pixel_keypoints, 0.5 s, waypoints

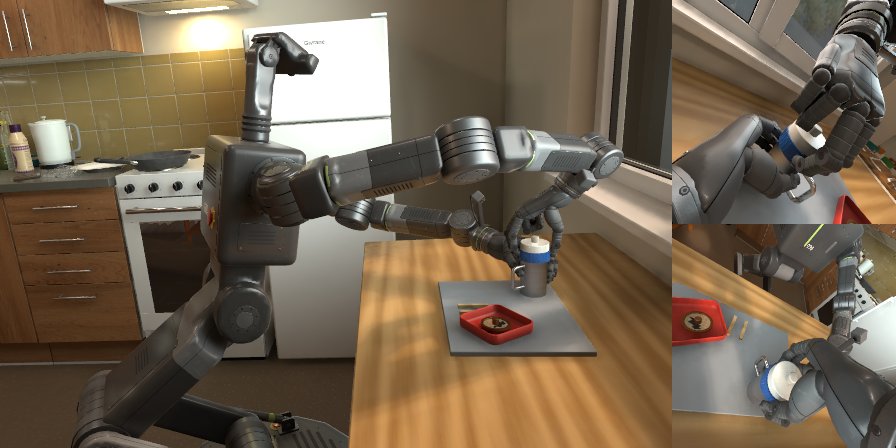R 412 55 1075, 7 96 26, -91 -5 41, 52, tips 12 13 124, 25 80 125, 6 80 125, -10 43 56, -22 42 51. L 418 98 1086, 1 55 -84, -100 7 3, 44, tips 15 -15 124, 22 -73 125, 4 -75 125, -12 -75 121, -28 -70 110. Base. Camera 474, -7 -96 -27

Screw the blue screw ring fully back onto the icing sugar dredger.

R698454501710539502682536500t510533492i498483498m500484496r500499500l500500500 L679519500685569500708567500t504452483i498528491m500517494r501508498l500502499 B500500500
